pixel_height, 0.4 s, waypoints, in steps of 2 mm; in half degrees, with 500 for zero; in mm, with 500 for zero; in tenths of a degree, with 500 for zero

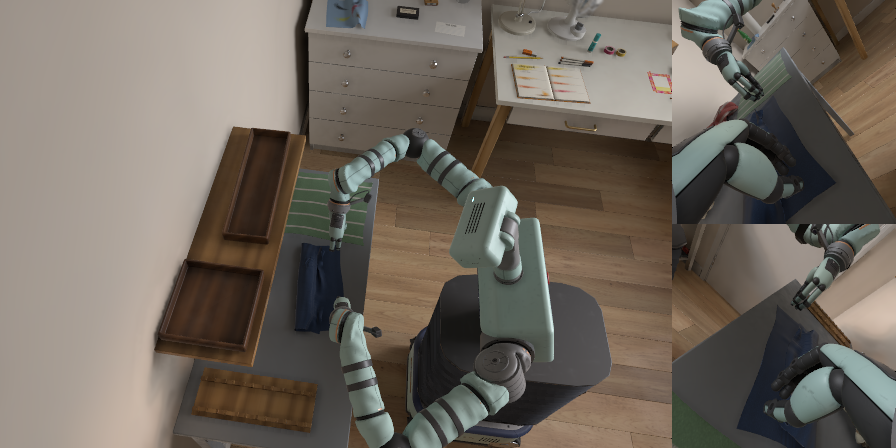R 51 1260 769, 0 100 0, -22 0 -97, 11, tips 13 27 105, 18 51 105, 4 52 105. L 64 1259 534, -1 100 0, 13 0 -99, 12, tips 12 -27 105, 18 -52 105, 4 -51 106. Base. Camera 2111, 3 83 55, 100 -4 0

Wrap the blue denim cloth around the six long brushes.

R336245420500500500510t500493500i500507500m500507500 L342318421500500500510t500507500i500493501m500493500 B500500500
